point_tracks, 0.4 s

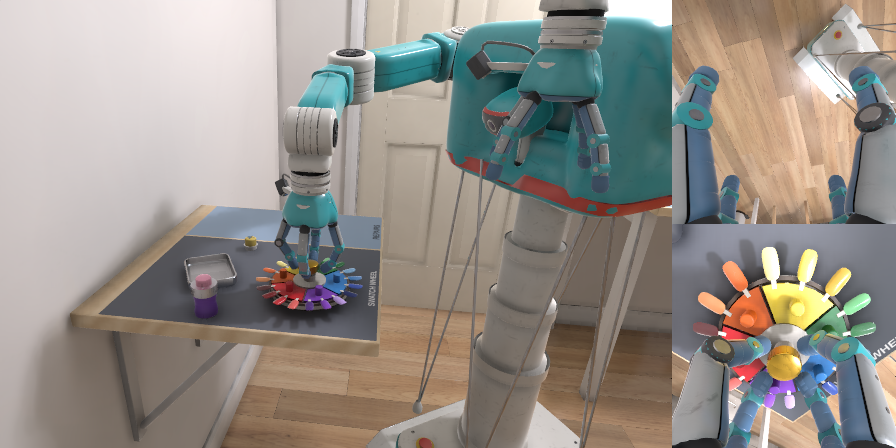R -43 65 698, -3 92 38, 99 9 -14, 35, tips 0 -24 123, 24 0 123, 0 24 123, -24 0 123. L 241 -69 503, -3 92 38, -41 -36 84, 126, tips 0 73 123, 73 0 123, 0 -73 123, -73 0 123. Base. Camera 383, 3 -93 -38
0: (309.4, 192.6, 0.652)
1: (292.3, 261.1, 0.702)
2: (325.1, 264.7, 0.694)
3: (0.000, -0.024, 0.123)
4: (0.024, 0.000, 0.123)
5: (0.000, 0.024, 0.123)
6: (-0.024, 0.000, 0.123)
10: (565.4, 53.6, 0.457)
11: (496.0, 150.2, 0.564)
12: (599.3, 181.4, 0.442)
13: (0.000, 0.073, 0.123)
14: (0.073, 0.000, 0.123)
15: (0.000, -0.073, 0.123)
16: (-0.073, 0.000, 0.123)
base: (0.000, 0.000, 0.000)

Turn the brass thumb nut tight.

0: (309.3, 192.7, 0.652)
1: (295.9, 268.5, 0.680)
2: (321.3, 257.7, 0.717)
6: (-0.025, 0.000, 0.123)
10: (565.5, 53.5, 0.457)
11: (496.1, 150.1, 0.564)
12: (599.5, 181.3, 0.442)
